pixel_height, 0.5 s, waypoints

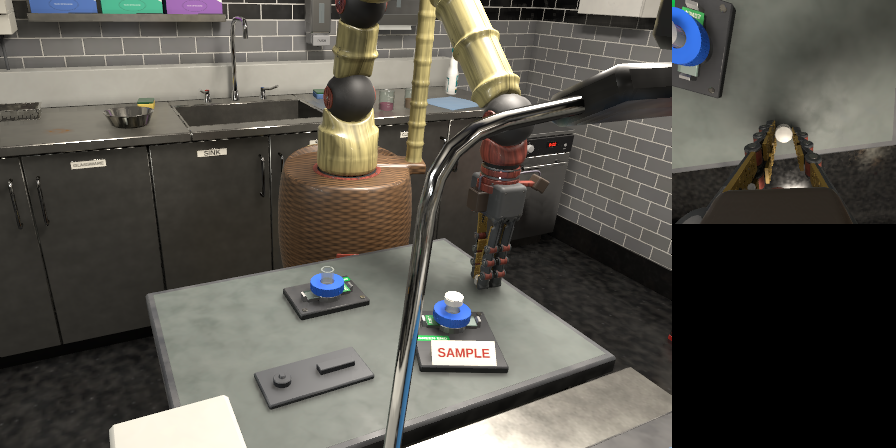R 279 462 835, 0 100 0, -32 0 95, 26. Base. Camera 486, 1 41 91, 100 -3 0

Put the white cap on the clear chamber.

R461255063480501493487 B501500500
